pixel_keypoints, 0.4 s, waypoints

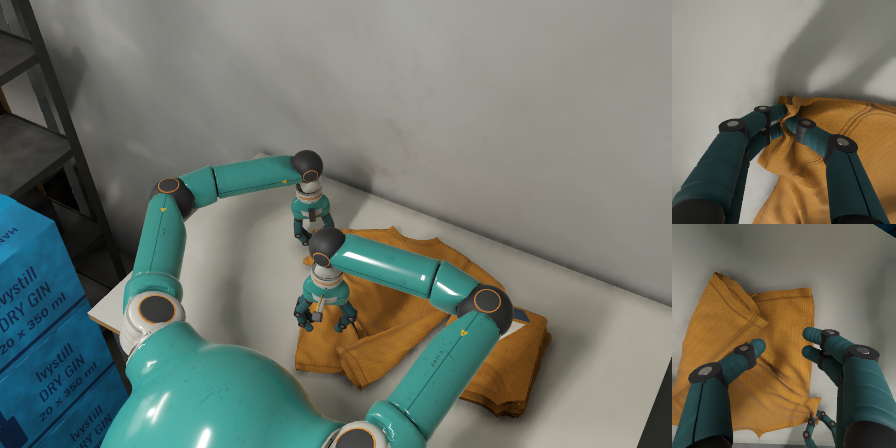R -23 201 1549, -4 68 73, -98 -16 9, 40, tips 0 -29 145, 12 28 147, -12 28 147. L -54 35 1847, 4 69 72, 99 -12 5, 0, tips 0 10 145, 12 -4 146, -12 -4 146. Camera 1327, -5 -72 -70

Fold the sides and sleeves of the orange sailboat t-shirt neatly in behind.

R474616509484674508458668506t500500500i500500500m500501500 L474469501481521501473522501t500472483i500524487m500522488
